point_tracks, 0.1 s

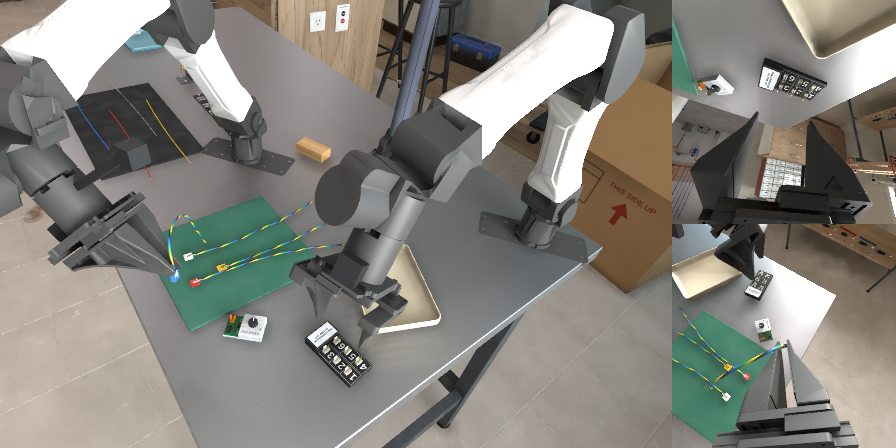R -194 47 491, 57 77 30, -22 49 -85, 9. L 9 129 540, -42 87 25, 80 49 -35, 64. Camera 533, 9 -73 -68
0: (92.1, 181.1, 0.455)
1: (174.9, 256.5, 0.503)
2: (161.1, 270.7, 0.478)
10: (384.0, 243.3, 0.510)
11: (369.0, 343.0, 0.525)
12: (316.3, 305.7, 0.555)

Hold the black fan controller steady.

0: (92.1, 181.2, 0.455)
1: (172.8, 258.7, 0.499)
2: (163.3, 268.5, 0.482)
10: (397.9, 253.6, 0.503)
11: (365.0, 350.7, 0.518)
12: (324.1, 302.8, 0.561)
